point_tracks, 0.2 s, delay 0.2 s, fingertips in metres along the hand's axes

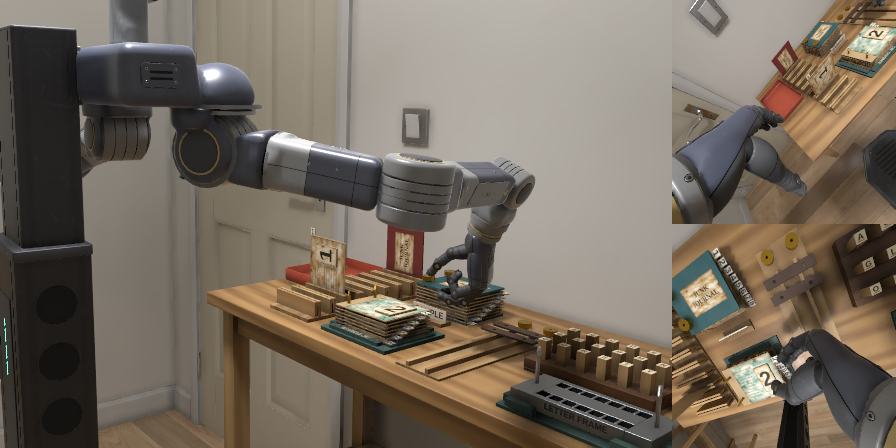R 187 104 1324, -74 38 55, 51 86 9, 29, tips 15 25 124, 23 68 125, 6 69 126, -10 40 66, -21 39 60. L -269 -103 1593, -12 99 10, -92 -7 -39, 96, tips 15 12 123, 21 -106 124, 4 -106 125, -13 -107 122, -28 -104 102. Base. Camera 443, 2 -98 -18
0: (496.6, 257.2, 1.257)
1: (432.2, 269.4, 1.321)
2: (445.7, 292.4, 1.326)
3 thumb: (0.015, 0.025, 0.124)
4 index: (0.023, 0.068, 0.125)
5 middle: (0.006, 0.069, 0.126)
6 ring: (-0.010, 0.040, 0.066)
7 little: (-0.021, 0.039, 0.060)
10: (215.9, 119.7, 1.580)
11: (183.6, 172.8, 1.570)
12: (236.5, 177.8, 1.615)
13 thumb: (0.015, 0.012, 0.123)
14 index: (0.021, -0.106, 0.124)
15 middle: (0.004, -0.106, 0.125)
16 ring: (-0.013, -0.107, 0.122)
17 little: (-0.028, -0.104, 0.102)
base: (0.000, 0.000, 0.000)

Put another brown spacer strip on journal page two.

0: (513.1, 239.5, 1.280)
1: (452.5, 272.5, 1.321)
2: (471.1, 288.0, 1.336)
4 index: (0.024, 0.069, 0.126)
5 middle: (0.007, 0.069, 0.125)
7 little: (-0.021, 0.039, 0.059)
10: (215.9, 119.7, 1.580)
11: (183.5, 172.8, 1.570)
12: (236.5, 177.8, 1.615)
